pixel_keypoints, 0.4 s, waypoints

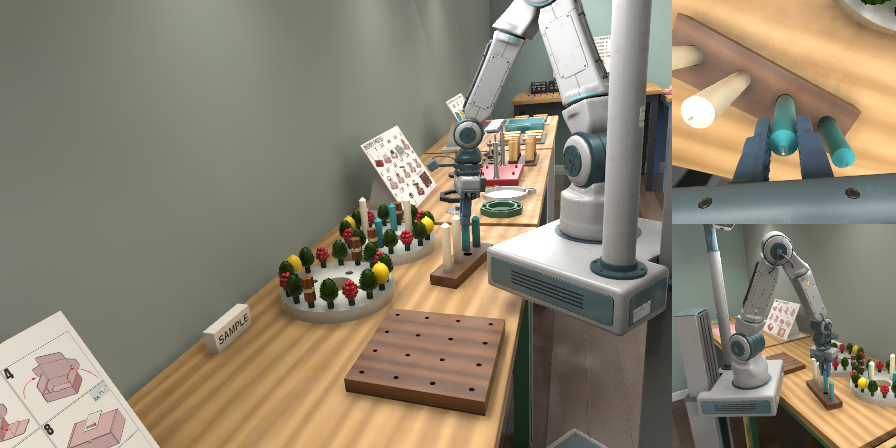R 334 -11 1305, 4 95 31, 7 -31 95, 20. Base. Camera 559, -12 -94 -31

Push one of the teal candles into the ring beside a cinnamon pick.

R602400481600471490601467476 B500500500
